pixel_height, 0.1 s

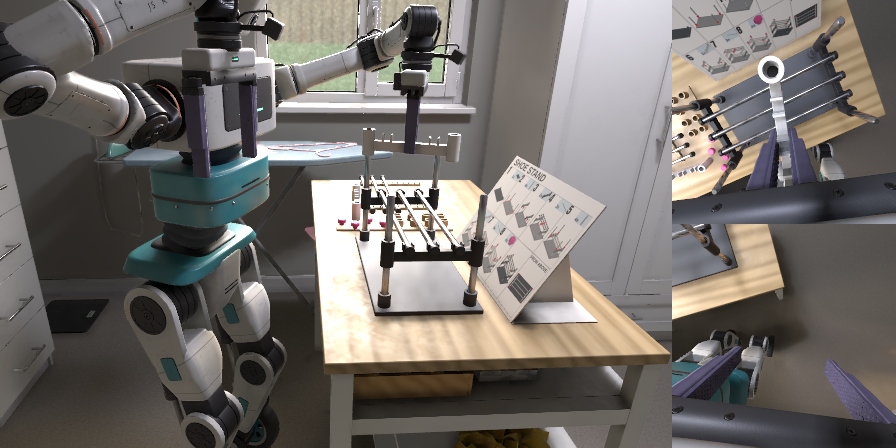R -170 187 755, 0 100 0, -34 0 -94, 128. L 169 231 1067, -1 100 1, -24 1 -97, 15. Base. Camera 553, 1 36 93, 100 -2 0

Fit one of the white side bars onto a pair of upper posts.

R226158366500500500500 L418153318499488499485 B500500500
